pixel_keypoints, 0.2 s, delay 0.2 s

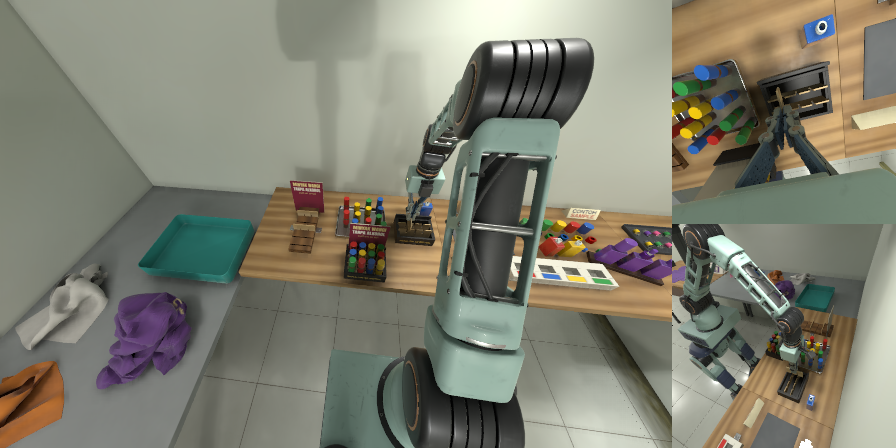R 262 -32 782, 0 65 76, 99 8 -7, 2. Base. Camera 679, 0 -65 -76

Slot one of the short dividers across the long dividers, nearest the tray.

R582448510571486508575487509 B500500500
